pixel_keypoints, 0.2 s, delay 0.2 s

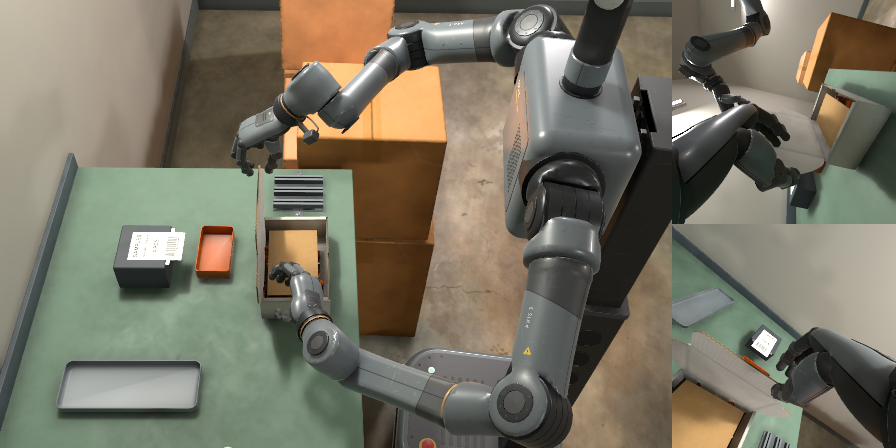R -151 -113 1444, -4 63 78, -100 -1 -4, 20, tips 17 29 124, 25 65 125, 6 65 125, -13 41 66. L -99 138 1398, -62 11 77, -18 95 -27, 44, tips 17 -17 124, 26 -77 125, 6 -78 125, -15 -78 121. Base. Camera 1332, 3 -64 -77

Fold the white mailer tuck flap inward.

R418346501431413501411412501t500500500i500501500r500500500 L477612492434630495452583499t500501500i500500500m500500500r500500500 B500500500
